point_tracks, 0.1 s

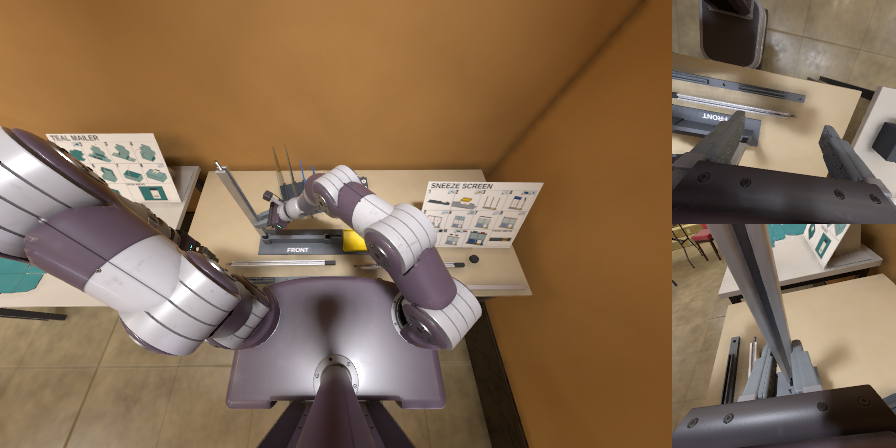R -283 -9 824, -85 24 46, 0 -88 47, 22. L -393 110 627, 1 51 86, -100 2 0, 94. Base. Head 0 62. Camera 1655, 0 -47 -88
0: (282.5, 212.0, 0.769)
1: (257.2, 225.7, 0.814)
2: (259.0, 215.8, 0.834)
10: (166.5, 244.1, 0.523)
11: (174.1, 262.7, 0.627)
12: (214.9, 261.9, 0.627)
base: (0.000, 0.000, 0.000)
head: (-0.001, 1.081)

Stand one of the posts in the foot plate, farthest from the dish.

0: (282.7, 212.2, 0.771)
1: (257.8, 223.2, 0.820)
2: (258.7, 218.4, 0.830)
10: (166.5, 244.2, 0.523)
11: (174.1, 262.8, 0.626)
12: (215.0, 262.0, 0.627)
head: (0.001, 1.079)
